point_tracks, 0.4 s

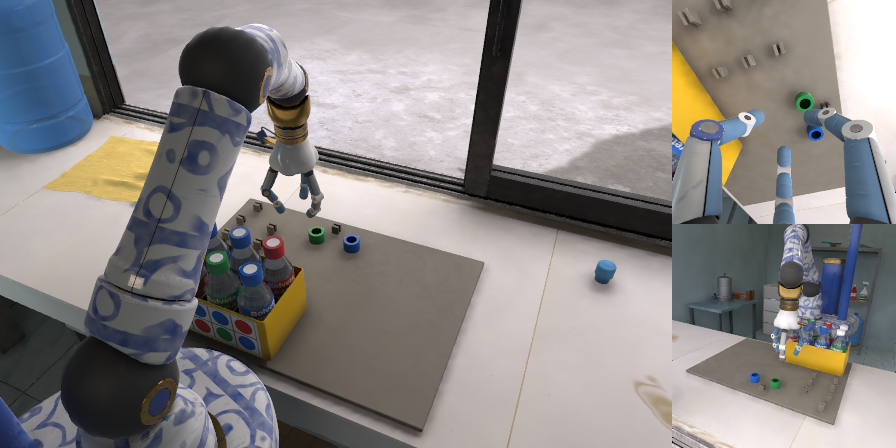R -75 -41 1038, 3 78 63, 96 -19 19, 53, tips 0 -34 147, 30 17 146, -30 17 147. Base. Camera 748, -3 -78 -63
0: (292.1, 149.7, 0.962)
1: (279.0, 205.8, 1.031)
2: (315.0, 199.0, 1.044)
3: (0.000, -0.034, 0.147)
4: (0.030, 0.017, 0.146)
5: (-0.030, 0.017, 0.147)
base: (0.000, 0.000, 0.000)

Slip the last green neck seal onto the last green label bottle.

0: (310.6, 168.2, 1.017)
1: (297.4, 220.8, 1.084)
2: (330.6, 213.0, 1.100)
